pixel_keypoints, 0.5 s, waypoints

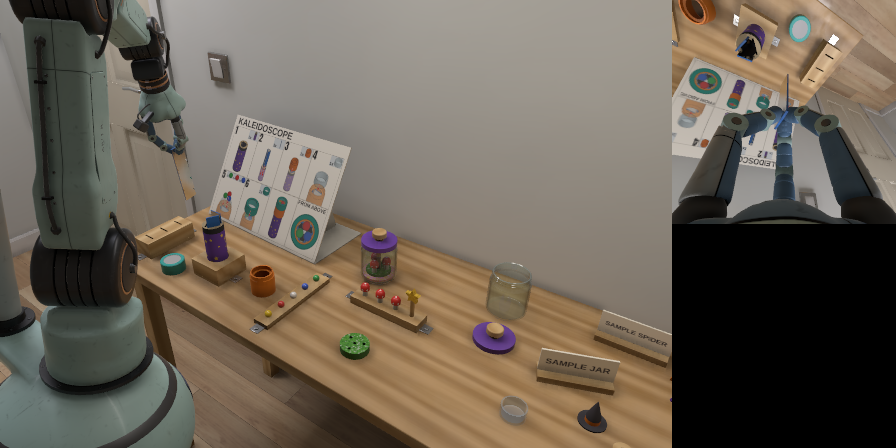R -357 -172 1170, 6 71 70, -75 -43 50, 0, tips 0 -10 146, 6 3 146, -5 3 146. Base. Camera 745, -2 -87 -50

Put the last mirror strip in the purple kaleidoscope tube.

R332337434356405448344404442t500516491i481489486m519488485 B500500500
